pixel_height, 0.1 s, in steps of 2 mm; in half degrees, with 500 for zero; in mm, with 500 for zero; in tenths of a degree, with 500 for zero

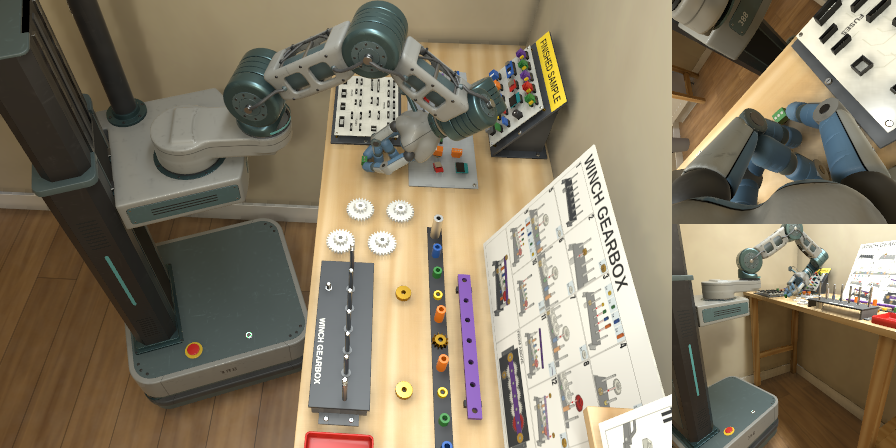R 68 903 835, -77 64 4, 64 77 -5, 0, tips 0 14 139, 17 0 160, 0 -20 98, -17 0 160. Base. Camera 1725, -1 81 59, 100 1 0

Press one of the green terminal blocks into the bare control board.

R370158410500500500500t500504497i497500499m500497499r503500499 B500500500
